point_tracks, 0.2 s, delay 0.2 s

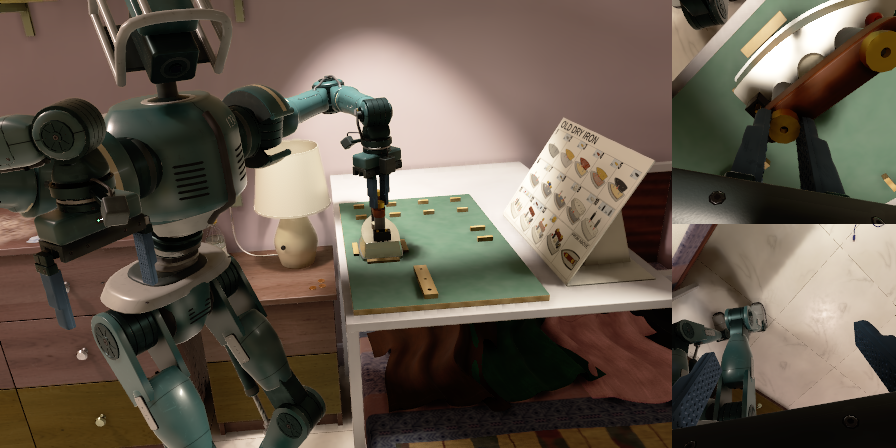R -281 88 702, 6 92 38, -55 35 -76, 110. L 101 -54 1326, 7 92 38, 79 -28 55, 23. Base. Camera 603, -6 -92 -38
0: (87.0, 203.6, 0.657)
1: (151.0, 272.5, 0.751)
2: (60.9, 318.9, 0.653)
10: (375.9, 150.4, 1.280)
11: (384.7, 197.7, 1.338)
12: (371.1, 202.4, 1.314)
base: (0.000, 0.000, 0.000)

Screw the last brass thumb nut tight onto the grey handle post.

10: (375.9, 150.4, 1.280)
11: (384.3, 198.4, 1.333)
12: (371.5, 201.6, 1.319)
